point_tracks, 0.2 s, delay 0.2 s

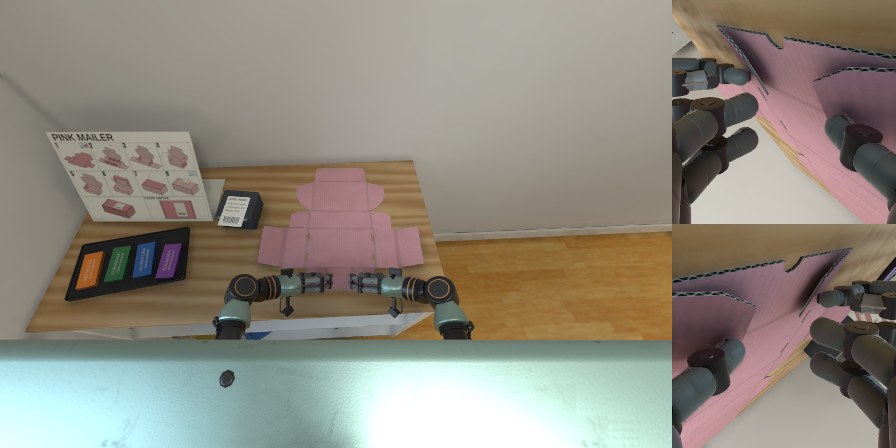R 65 158 741, -79 -4 61, -61 5 -79, 39, tips 0 -33 147, 12 23 146, -12 23 146. L -37 158 741, 80 -2 61, -61 -5 79, 40, tips 0 34 147, 12 -23 147, -12 -23 147. Base. Head 0 60. Camera 770, 0 -50 -86
0: (395.5, 284.9, 0.668)
1: (362.4, 275.0, 0.764)
2: (351.4, 279.3, 0.718)
3: (0.000, -0.033, 0.147)
4: (0.012, 0.023, 0.146)
5: (-0.012, 0.023, 0.146)
10: (284.9, 283.9, 0.669)
11: (316.8, 274.8, 0.765)
12: (328.4, 279.3, 0.718)
13: (0.000, 0.034, 0.147)
14: (0.012, -0.023, 0.147)
15: (-0.012, -0.023, 0.147)
base: (0.000, 0.000, 0.000)
head: (0.001, 1.042)

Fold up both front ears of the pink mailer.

0: (397.8, 286.5, 0.641)
1: (368.4, 273.3, 0.747)
2: (356.4, 277.1, 0.714)
3: (0.000, -0.025, 0.145)
10: (283.2, 285.7, 0.643)
11: (311.1, 273.2, 0.749)
12: (323.8, 277.2, 0.714)
13: (0.000, 0.025, 0.146)
14: (0.012, -0.024, 0.147)
15: (-0.012, -0.024, 0.147)
